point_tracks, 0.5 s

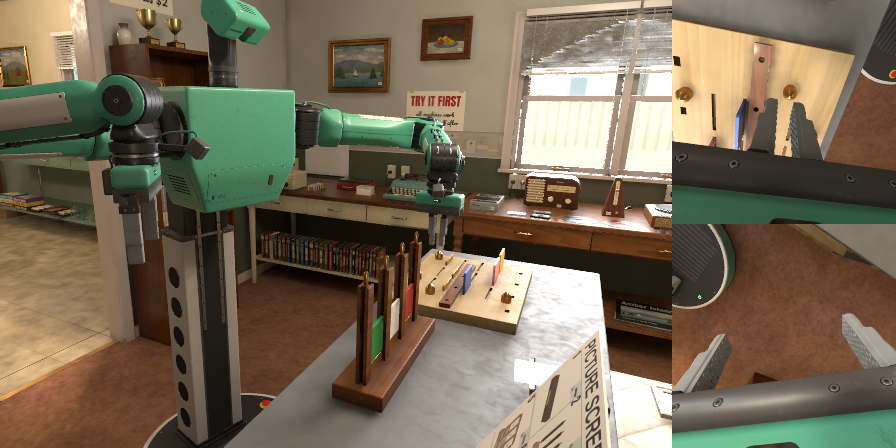R -290 28 701, -1 97 25, 20 25 -95, 110. L 256 41 1174, -2 97 25, -89 -13 44, 14. Base. Camera 527, 1 -97 -25
0: (135.8, 162.6, 0.671)
1: (151.2, 230.5, 0.763)
2: (134.6, 255.3, 0.640)
10: (439.3, 192.8, 1.144)
11: (429.4, 238.4, 1.182)
12: (442.5, 240.3, 1.167)
base: (0.000, 0.000, 0.000)

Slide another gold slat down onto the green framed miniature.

0: (135.8, 162.4, 0.672)
1: (151.2, 230.3, 0.763)
2: (134.6, 255.0, 0.640)
10: (448.2, 216.4, 1.242)
11: (438.9, 257.8, 1.279)
12: (451.1, 259.8, 1.265)
